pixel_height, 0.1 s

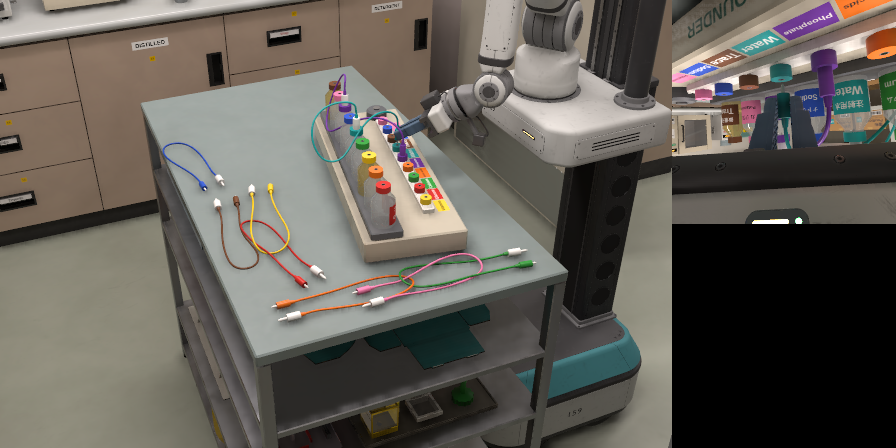R 120 817 1592, -78 56 26, -32 -1 -95, 12. Base. Camera 924, -1 55 84, 100 3 0

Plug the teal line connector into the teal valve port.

R401132104500500500488 B500500500
